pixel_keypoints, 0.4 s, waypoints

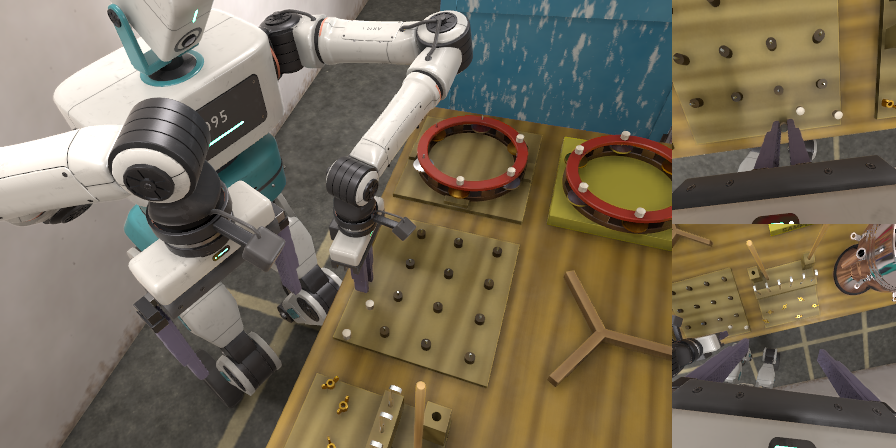R -102 110 580, 11 64 76, -69 60 -40, 128. L 51 104 945, 11 64 76, -38 73 -56, 14. Base. Camera 820, -11 -64 -76

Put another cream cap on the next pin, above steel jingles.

R379552500 L540470504541541508545528500 B500500500
